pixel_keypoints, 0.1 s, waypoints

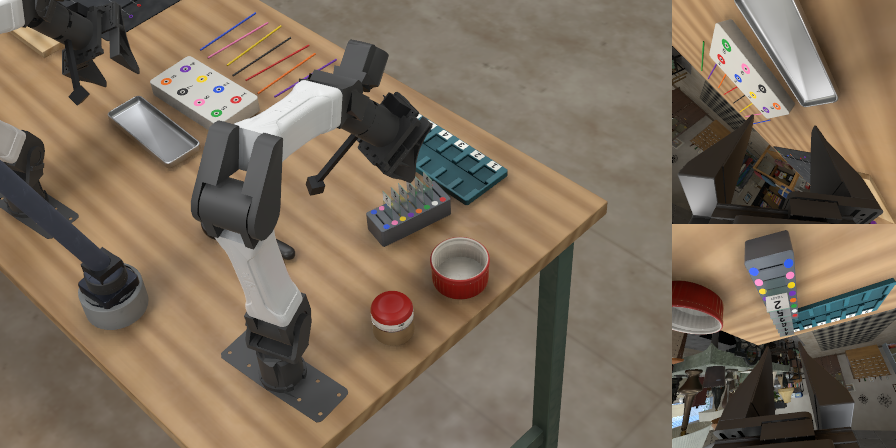R 101 -82 1722, 63 27 73, -49 -59 64, 36. L -385 -262 1979, 53 23 81, -84 24 49, 75. Camera 1314, -10 -69 -72

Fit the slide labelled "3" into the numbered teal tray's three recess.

R516383501574435501555405501
